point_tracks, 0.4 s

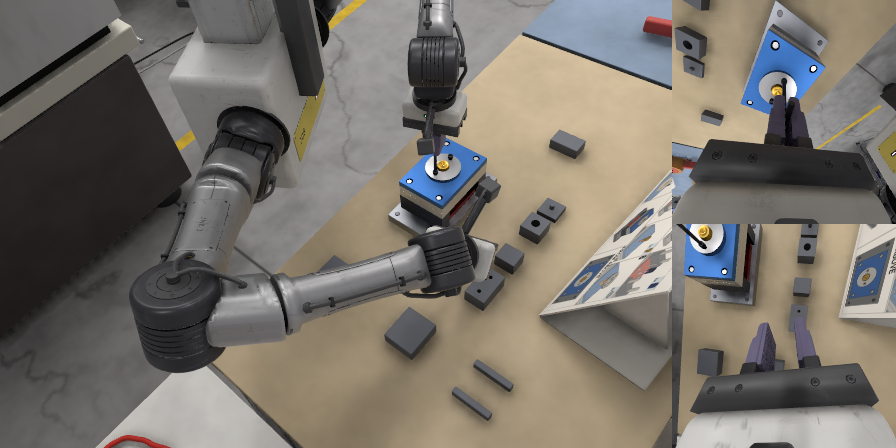R 205 38 923, 41 -5 91, 88 29 -38, 26. L 173 -142 1045, 14 60 79, -91 -24 35, 4. Base. Camera 967, -15 -59 -80
0: (450.0, 254.8, 0.813)
1: (453.8, 242.9, 0.932)
2: (482.8, 252.1, 0.914)
10: (433.3, 88.5, 0.950)
11: (427.6, 140.4, 1.049)
12: (440.9, 143.1, 1.041)
base: (0.000, 0.000, 0.000)

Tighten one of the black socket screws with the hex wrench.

0: (450.1, 254.3, 0.814)
1: (454.0, 242.5, 0.932)
2: (483.0, 251.6, 0.914)
10: (433.0, 83.0, 0.941)
11: (428.9, 135.5, 1.040)
12: (440.0, 137.9, 1.033)
